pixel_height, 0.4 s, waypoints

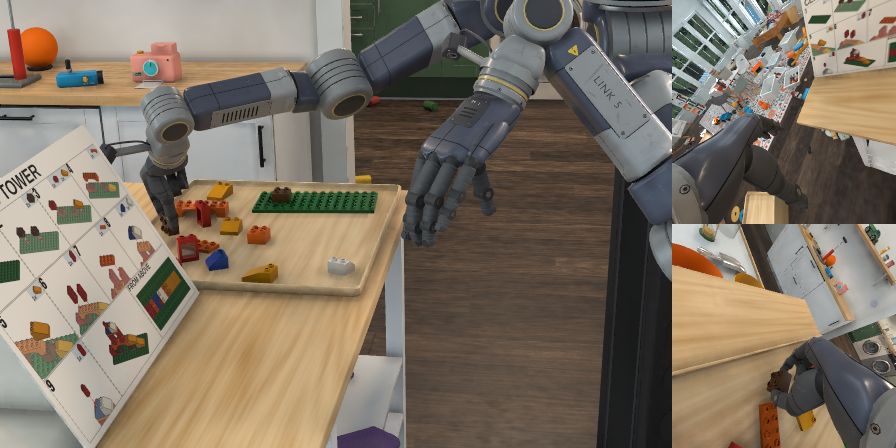R -305 570 1551, 14 99 7, -46 0 89, 15, tips 15 25 124, 16 67 125, 6 44 67, -9 40 59, -21 40 53. L 114 385 1020, 0 100 0, 78 1 62, 96, tips 15 12 123, 21 -106 124, 4 -106 125, -13 -107 122, -28 -104 102. Base. Camera 617, -1 36 93, 100 4 0

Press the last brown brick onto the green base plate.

R168212057499499501485t501512497i501489497m500501496r499502497l500501498 L450217232
